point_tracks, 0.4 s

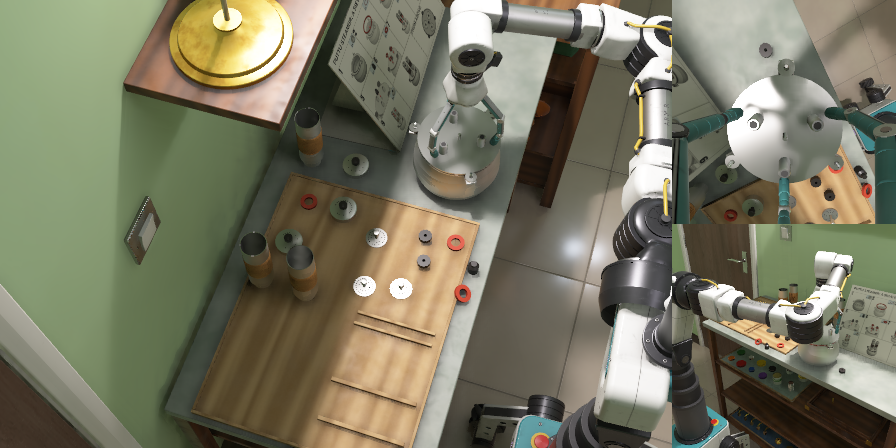R 251 -186 1912, 5 47 88, 21 86 -46, 125, tips 0 -69 199, 60 35 200, -60 35 200. Base. Camera 1747, -4 -47 -88
0: (462.7, 97.3, 1.806)
1: (449.0, 103.2, 1.946)
2: (468.3, 161.2, 1.879)
3: (0.000, -0.069, 0.199)
4: (0.060, 0.035, 0.200)
5: (-0.060, 0.035, 0.200)
base: (0.000, 0.000, 0.000)

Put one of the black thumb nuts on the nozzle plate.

0: (472.4, 75.1, 1.769)
1: (451.6, 85.9, 1.906)
2: (483.9, 138.0, 1.844)
3: (0.000, -0.063, 0.199)
4: (0.056, 0.033, 0.200)
5: (-0.056, 0.032, 0.200)
